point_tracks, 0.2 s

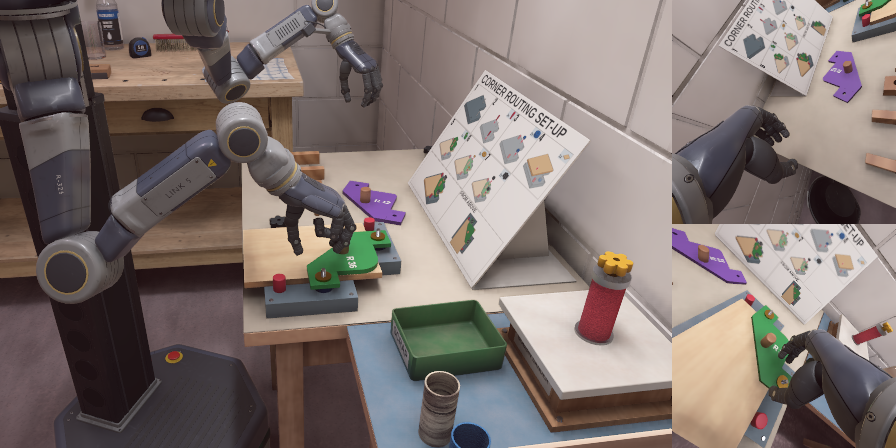R -31 34 914, -2 87 49, 95 -13 28, 46, tips 15 16 124, 24 77 125, 6 78 126, -10 41 62, -22 40 55. L 52 -313 1413, -2 87 49, -81 -30 51, 37, tips 15 -21 124, 21 -73 125, 4 -73 125, -13 -73 122, -28 -75 109. Base. Camera 572, 2 -87 -49
0: (316.7, 176.2, 0.855)
1: (296.3, 246.6, 0.905)
2: (335.6, 240.9, 0.923)
3: (0.015, 0.016, 0.124)
4: (0.024, 0.077, 0.125)
5: (0.006, 0.078, 0.126)
6: (-0.010, 0.041, 0.062)
7: (-0.022, 0.040, 0.055)
10: (357.4, 49.4, 1.355)
11: (346.5, 96.3, 1.428)
12: (365.2, 100.5, 1.399)
13: (0.015, -0.021, 0.124)
14: (0.021, -0.073, 0.125)
15: (0.004, -0.073, 0.125)
16: (-0.013, -0.073, 0.122)
17: (-0.028, -0.075, 0.109)
base: (0.000, 0.000, 0.000)

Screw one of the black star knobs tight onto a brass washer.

0: (306.4, 164.8, 0.895)
1: (287.0, 234.0, 0.941)
2: (325.5, 226.7, 0.966)
3: (0.015, 0.015, 0.124)
4: (0.024, 0.079, 0.125)
5: (0.006, 0.079, 0.126)
6: (-0.010, 0.040, 0.065)
7: (-0.022, 0.039, 0.059)
10: (357.3, 49.4, 1.356)
11: (346.4, 96.2, 1.429)
12: (365.2, 100.5, 1.399)
